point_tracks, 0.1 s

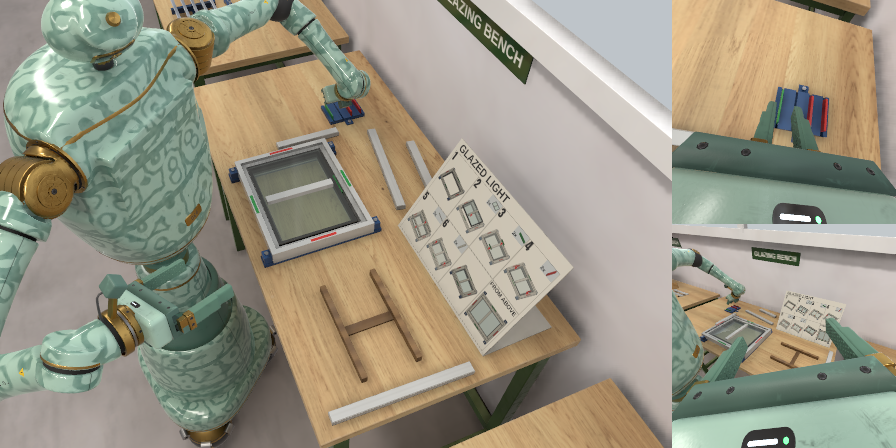R -209 86 853, 65 -44 61, 75 27 -61, 110. L -8 -392 1721, -27 -4 96, 93 -28 25, 22. Base. Camera 2017, 0 -65 -76
0: (130.8, 322.2, 0.780)
1: (175.2, 265.8, 0.892)
2: (226.0, 293.7, 0.814)
10: (343.5, 89.3, 1.605)
11: (338.8, 95.2, 1.726)
12: (326.2, 98.2, 1.715)
base: (0.000, 0.000, 0.000)

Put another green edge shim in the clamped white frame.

0: (131.2, 322.8, 0.779)
1: (175.5, 266.2, 0.892)
2: (226.4, 294.3, 0.814)
10: (342.9, 93.5, 1.632)
11: (338.5, 99.0, 1.753)
12: (326.0, 102.0, 1.742)
